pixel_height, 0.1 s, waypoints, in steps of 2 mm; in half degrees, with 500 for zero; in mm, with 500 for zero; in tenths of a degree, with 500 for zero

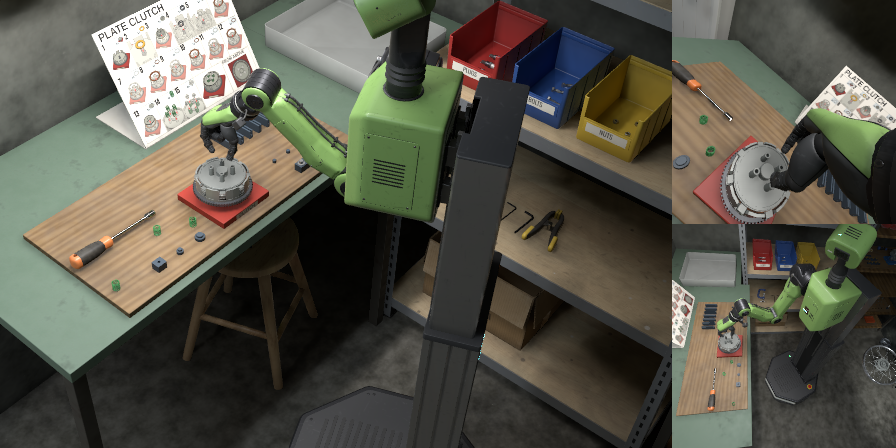R -208 1313 1610, 1 100 -1, -87 1 50, 19, tips 15 23 125, 15 71 125, 6 43 74, -10 40 66. Base. Camera 2317, 3 69 73, 100 -4 0

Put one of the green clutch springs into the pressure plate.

R219143512500499499501t500500500i500501501m500500500r500501499 B500500500
